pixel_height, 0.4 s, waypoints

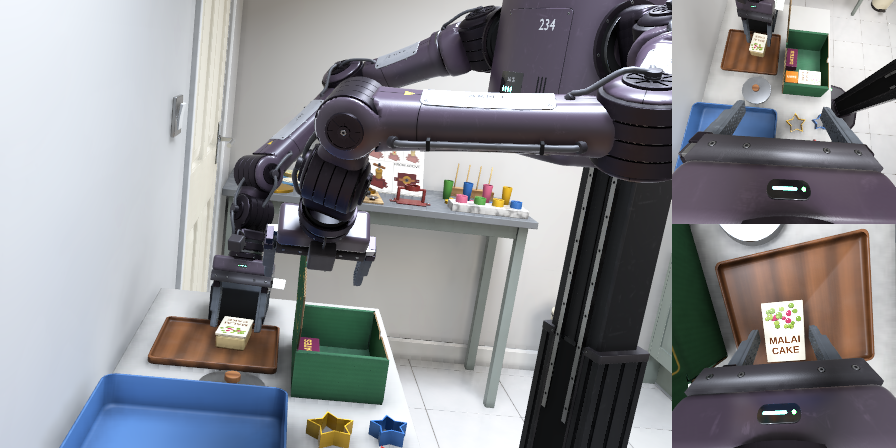R -125 508 1234, -2 95 -32, -100 0 5, 70. L 5 289 914, -5 74 67, 100 1 7, 110. Base. Camera 547, 3 23 97, 99 -12 0

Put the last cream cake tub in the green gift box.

R234327030500500500500 L313270258 B500500500
